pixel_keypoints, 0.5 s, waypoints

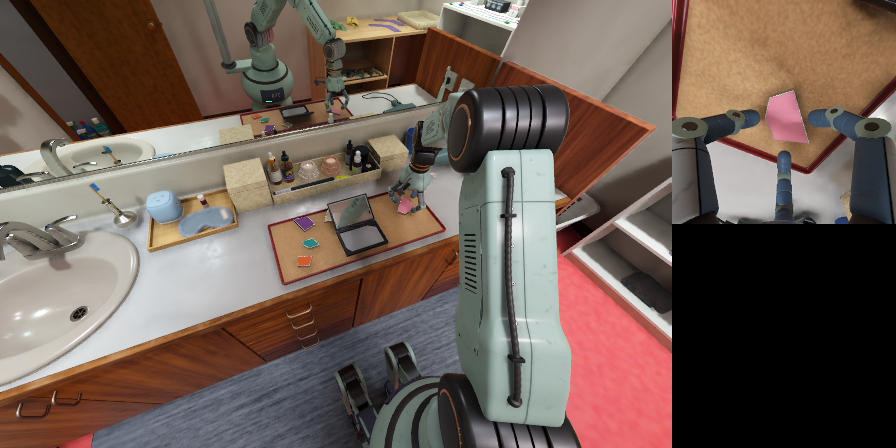R 246 -75 830, 1 62 79, -33 -74 59, 60, tips 0 -38 140, 33 19 140, -33 19 140. Base. Camera 638, 0 -62 -79

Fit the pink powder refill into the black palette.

R577433521574482523564462514t500500500i500500500m500500500 B500500500
